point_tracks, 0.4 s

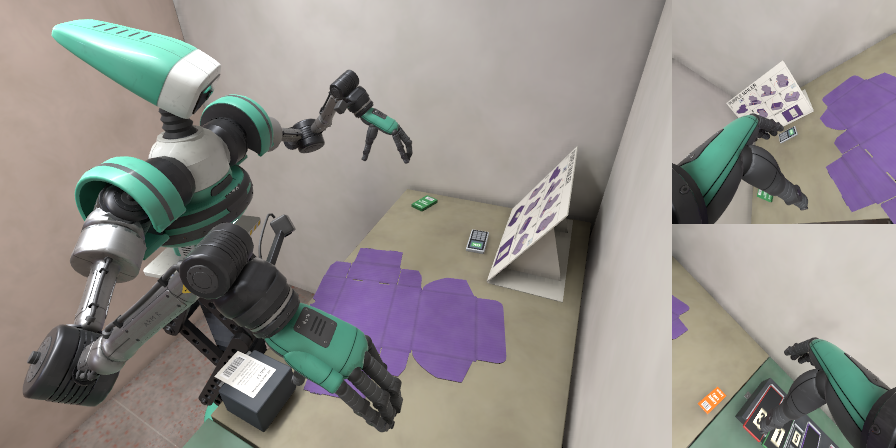R 9 197 466, 10 83 55, 95 9 -31, 96, tips 15 -12 123, 21 106 124, 4 106 125, -13 107 122, -28 104 102. L 137 -184 1071, 11 83 55, -94 -9 32, 96, tips 15 12 123, 21 -106 124, 4 -106 125, -13 -107 122, -28 -104 102. Base. Camera 792, -10 -83 -55
0: (331.5, 317.0, 0.400)
1: (298.2, 376.3, 0.484)
2: (390.1, 397.3, 0.448)
3: (0.015, -0.012, 0.123)
4: (0.021, 0.106, 0.124)
5: (0.004, 0.106, 0.125)
6: (-0.013, 0.107, 0.122)
7: (-0.028, 0.104, 0.102)
10: (382.8, 114.1, 1.006)
11: (364.1, 156.0, 1.090)
12: (405.4, 157.4, 1.053)
13: (0.015, 0.012, 0.123)
14: (0.021, -0.106, 0.124)
15: (0.004, -0.106, 0.125)
16: (-0.013, -0.107, 0.122)
17: (-0.028, -0.104, 0.102)
base: (0.000, 0.000, 0.000)

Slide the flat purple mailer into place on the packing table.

0: (348.4, 315.5, 0.487)
1: (324.8, 370.8, 0.569)
2: (404.1, 379.4, 0.532)
10: (390.6, 144.7, 1.032)
11: (375.9, 184.9, 1.116)
12: (416.1, 184.7, 1.069)
